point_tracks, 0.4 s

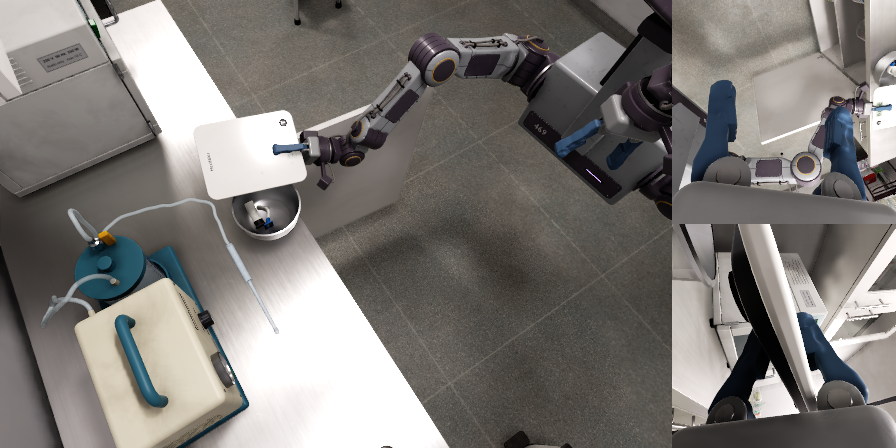R -132 -163 960, -93 7 -37, 35 -15 -92, 14. L 369 -102 620, -23 44 87, -97 -18 -16, 72. Base. Camera 1825, 2 -42 -91
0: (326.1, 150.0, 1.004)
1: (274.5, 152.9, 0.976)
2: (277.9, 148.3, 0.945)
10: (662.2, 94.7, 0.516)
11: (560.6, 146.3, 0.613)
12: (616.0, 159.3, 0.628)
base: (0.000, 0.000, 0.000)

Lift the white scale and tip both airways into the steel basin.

0: (343.0, 143.2, 1.001)
1: (292.7, 148.3, 0.970)
2: (294.7, 145.3, 0.951)
10: (662.0, 94.6, 0.516)
11: (560.4, 146.2, 0.613)
12: (615.8, 159.2, 0.627)
